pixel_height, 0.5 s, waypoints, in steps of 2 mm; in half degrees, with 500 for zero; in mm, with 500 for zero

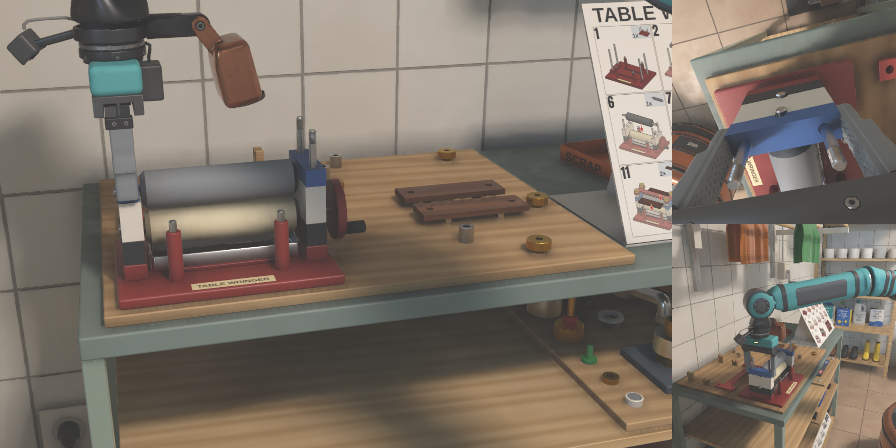R -219 264 853, 0 100 0, -25 0 97, 83. Camera 1149, 0 35 94, 100 1 0

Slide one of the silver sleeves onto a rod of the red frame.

R123163448500500501515
